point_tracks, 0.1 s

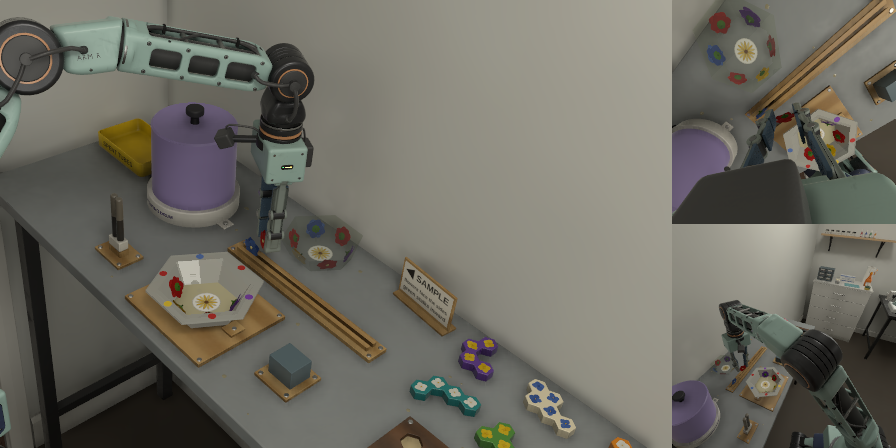R -107 13 1376, -13 81 57, 32 58 -75, 32. Base. Camera 1724, 11 -80 -59
0: (275.3, 167.6, 1.308)
1: (264.0, 221.7, 1.395)
2: (272.6, 240.7, 1.356)
base: (0.000, 0.000, 0.000)

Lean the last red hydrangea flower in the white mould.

0: (271.3, 170.2, 1.303)
1: (264.7, 226.4, 1.389)
2: (258.9, 243.8, 1.345)
